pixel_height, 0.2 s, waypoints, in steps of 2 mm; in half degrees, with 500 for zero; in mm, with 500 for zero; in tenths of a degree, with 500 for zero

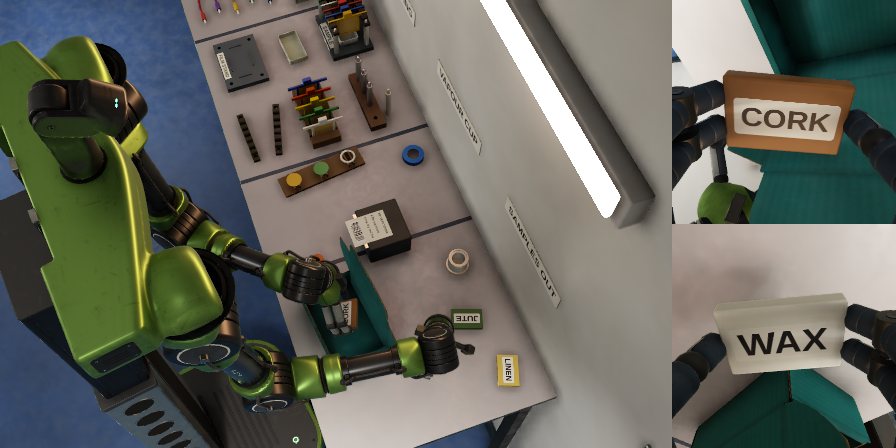R 119 1751 587, -12 99 2, -29 -2 -96, 70, tips 0 -44 145, 12 43 147, -12 43 146. L -63 1639 642, 30 93 -22, 3 22 98, 70, tips 0 45 145, 12 -42 146, -12 -42 146. Base. Camera 2707, -4 88 47, 100 5 0

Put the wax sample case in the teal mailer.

R426352478500500500485t500512499i500490500m500490499 L341311503519514523486t500488500i500510499m500510499 B500500500
